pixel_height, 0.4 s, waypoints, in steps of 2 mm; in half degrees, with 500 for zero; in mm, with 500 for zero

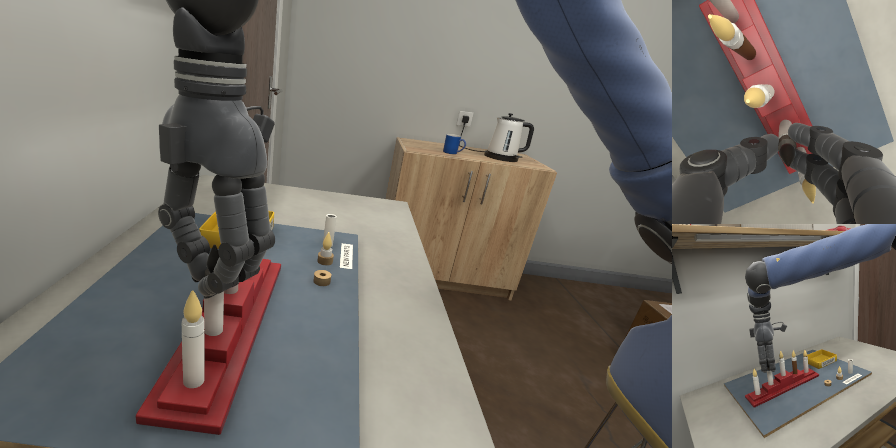R -105 220 369, 1 100 0, 85 -1 -53, 6, tips 0 -16 176, 15 14 178, -15 13 177. Camera 1198, 5 38 92, 99 -12 0

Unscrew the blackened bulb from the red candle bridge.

R210271488499397500494t500512495i500490497m500493498
